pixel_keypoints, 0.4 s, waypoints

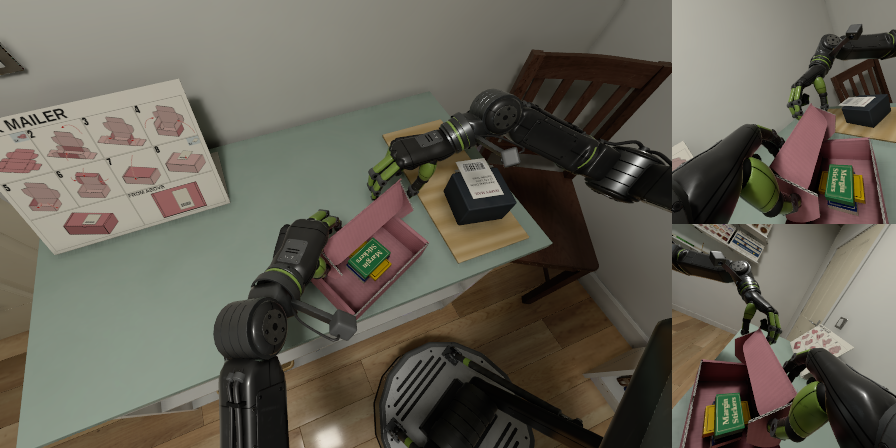R 107 -58 588, -36 67 65, -91 -9 -41, 58, tips 11 8 124, 23 84 126, 7 78 125, -10 40 65, -21 39 59. L -10 40 537, 30 11 95, -13 99 -7, 55, tips 12 -9 124, 23 -82 125, 6 -76 124, -10 -40 63, -21 -40 57. Base. Camera 1471, 0 -49 -87

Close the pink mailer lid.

R599406519573481508552479515t503523497i500492500m500493499r500500495l500501496 L482555524502578522512532513t502488500i500506500m500500500r500500496l500500497 B500500500
